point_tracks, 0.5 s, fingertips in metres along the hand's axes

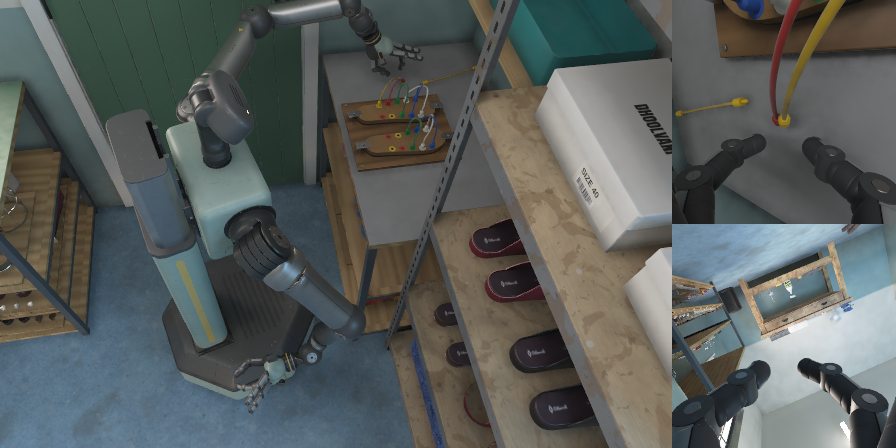R -301 487 1667, -94 30 -16, 31 61 -73, 22, tips 0 -21 145, 23 103 129, 0 19 147, -23 103 129. L 196 -529 1822, 51 45 74, -86 32 39, 30, tips 0 25 145, 23 -102 129, 0 -23 147, -23 -98 133. Base. Camera 2089, 4 -54 -84
0: (275.5, 365.4, 1.686)
1: (237.5, 373.1, 1.683)
2: (240.0, 384.1, 1.652)
3 thumb: (0.000, -0.021, 0.145)
4 index: (0.023, 0.103, 0.129)
5 middle: (0.000, 0.019, 0.147)
6 ring: (-0.023, 0.103, 0.129)
10: (376.4, 44.0, 1.733)
11: (385.6, 71.5, 1.832)
12: (398.8, 65.1, 1.812)
13 thumb: (0.000, 0.025, 0.145)
14 index: (0.023, -0.102, 0.129)
15 middle: (0.000, -0.023, 0.147)
16 ring: (-0.023, -0.098, 0.133)
base: (0.000, 0.000, 0.000)

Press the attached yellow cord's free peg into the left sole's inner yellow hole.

0: (275.5, 365.4, 1.686)
1: (237.5, 373.0, 1.682)
2: (240.0, 384.1, 1.652)
5 middle: (0.000, 0.019, 0.146)
10: (376.9, 47.0, 1.734)
11: (386.4, 74.1, 1.832)
12: (399.5, 67.6, 1.812)
13 thumb: (0.000, 0.024, 0.145)
14 index: (0.023, -0.103, 0.130)
16 ring: (-0.023, -0.102, 0.129)
